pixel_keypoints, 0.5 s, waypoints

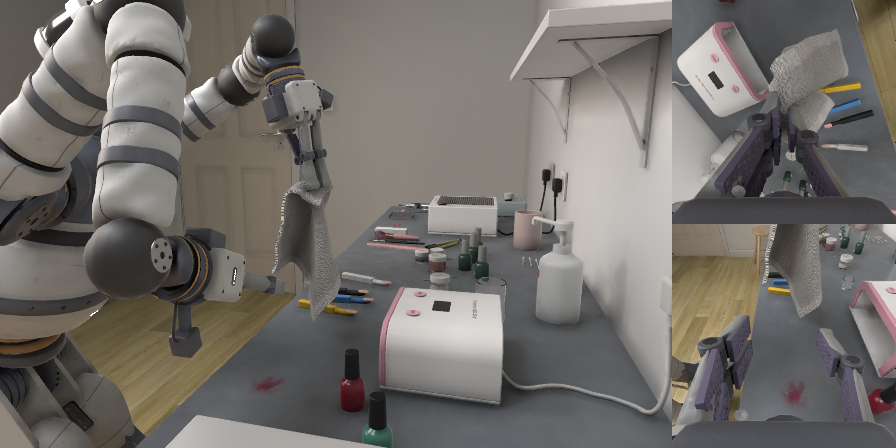R -113 78 634, 27 21 94, 96 4 -29, 64. L -36 -72 783, 27 96 4, -66 16 73, 4. Camera 1096, -2 -98 -21

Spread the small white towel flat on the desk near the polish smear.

R363572501384585501442593501 L451321465468437459476433463
